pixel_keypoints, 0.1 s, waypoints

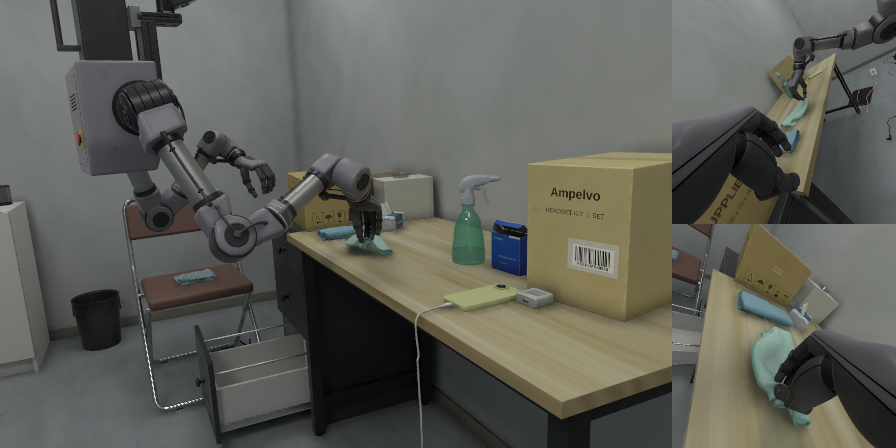R 70 37 1384, 9 94 32, 26 -33 91, 1, tips 16 41 122, 21 57 125, 5 58 124, -11 53 121, -30 54 109. L -252 -107 1688, 32 95 2, -79 25 56, 32, tips 15 -23 124, 23 -70 126, 5 -70 125, -13 -71 122, -33 -71 109. Base. Camera 1108, -6 -98 -19

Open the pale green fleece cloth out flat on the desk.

R520463489524529490524527485t500508497i499494498m500499499r500501500l500500500 L412399500417455502430447498t500500500i500500500m500500500r500500500l500500500 B500500500
